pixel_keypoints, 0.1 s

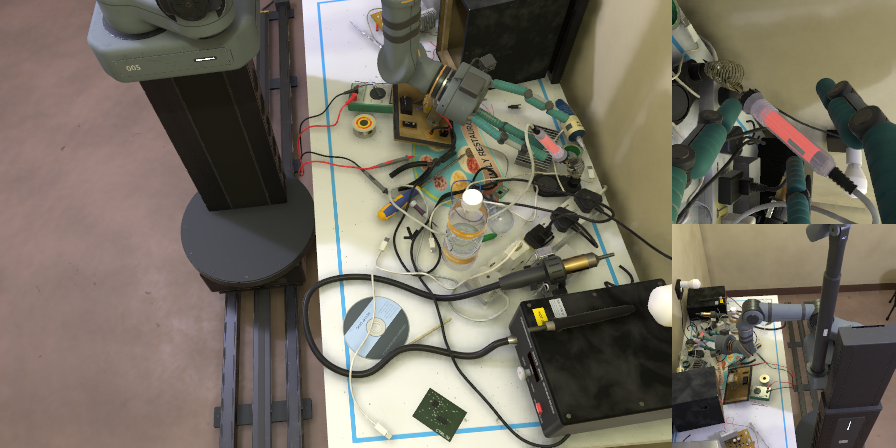R 378 -154 967, 86 49 -10, 40 -79 -47, 74. Base. Camera 1671, -9 -52 -85

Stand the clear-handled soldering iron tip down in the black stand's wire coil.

R649324500693404500723337500
